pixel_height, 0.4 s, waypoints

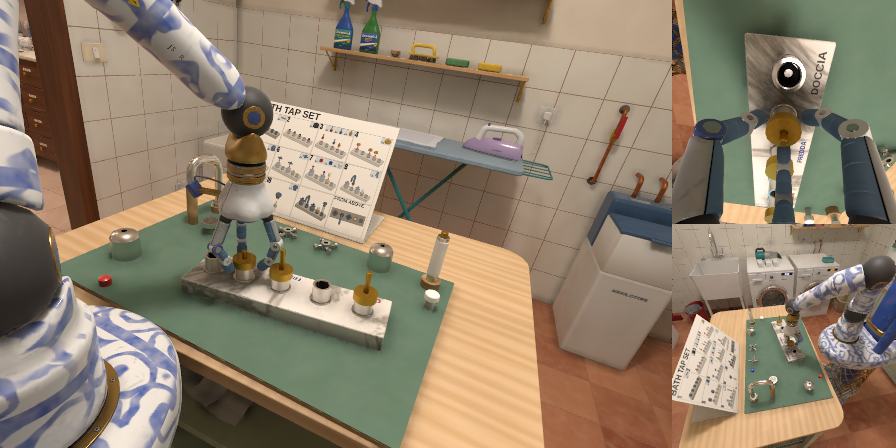R -115 361 558, 0 100 0, 65 0 76, 46, tips 0 -31 147, 27 15 147, -28 15 147. Base. Camera 440, 6 44 90, 99 -13 0

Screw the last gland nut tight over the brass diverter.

R243258078499397501499t500500500i499499500m500500500
